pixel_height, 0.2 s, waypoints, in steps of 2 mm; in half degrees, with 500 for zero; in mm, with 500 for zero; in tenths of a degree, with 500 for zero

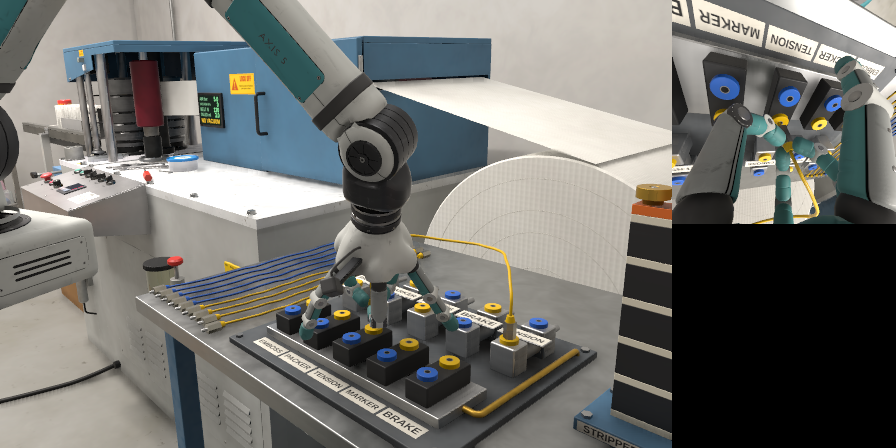R 39 311 708, -2 94 35, -5 -35 94, 15, tips 0 -11 127, 89 -29 145, 11 13 131, -12 14 131, -99 -32 141. Base. Camera 1189, -1 26 97, 100 3 0

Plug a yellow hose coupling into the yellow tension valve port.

R371311439483500499490t500500499i500500500m494495496r506495496l499500499 B500500500
